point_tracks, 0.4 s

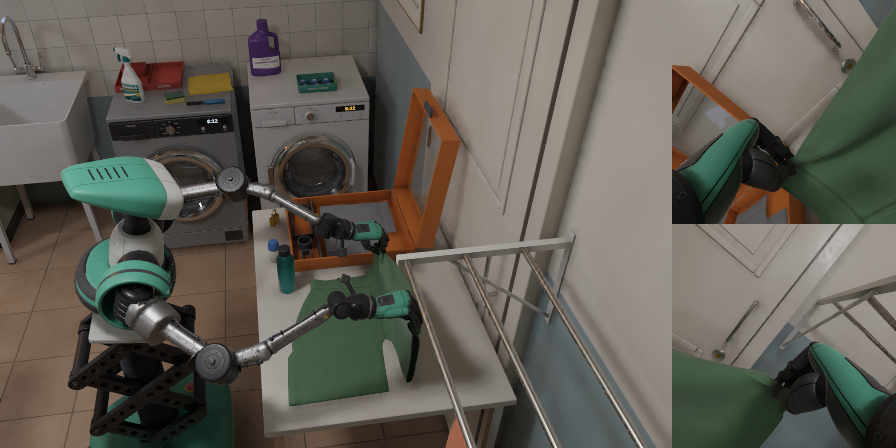R 206 242 1575, 61 57 55, 78 -56 -28, 0, tips 19 37 124, 22 51 126, 4 46 124, -12 47 121, -28 49 109. L 146 83 1949, 40 56 73, -90 40 18, 1, tips 17 -35 124, 22 -51 126, 4 -50 126, -13 -47 121, -27 -49 109. Base. Camera 1418, -1 -79 -62
0: (388.1, 292.5, 1.509)
1: (410.9, 317.6, 1.578)
2: (417.2, 313.6, 1.573)
3: (0.019, 0.037, 0.124)
4: (0.022, 0.051, 0.126)
5: (0.004, 0.046, 0.124)
6: (-0.012, 0.047, 0.121)
7: (-0.028, 0.049, 0.109)
10: (366.9, 228.1, 1.861)
11: (377.3, 249.9, 1.951)
12: (383.2, 247.4, 1.947)
13: (0.017, -0.035, 0.124)
14: (0.022, -0.051, 0.126)
15: (0.004, -0.050, 0.126)
16: (-0.013, -0.047, 0.121)
17: (-0.027, -0.049, 0.109)
base: (0.000, 0.000, 0.000)

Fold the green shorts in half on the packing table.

0: (387.9, 292.4, 1.509)
1: (410.8, 317.5, 1.578)
2: (417.1, 313.5, 1.572)
3: (0.022, 0.081, 0.097)
4: (0.017, 0.023, 0.110)
5: (0.006, 0.034, 0.117)
6: (-0.012, 0.047, 0.122)
7: (-0.027, 0.049, 0.109)
10: (366.8, 227.9, 1.861)
11: (377.2, 249.7, 1.950)
12: (382.9, 247.2, 1.947)
13: (0.022, -0.080, 0.097)
14: (0.018, -0.023, 0.110)
15: (0.005, -0.035, 0.117)
16: (-0.012, -0.047, 0.121)
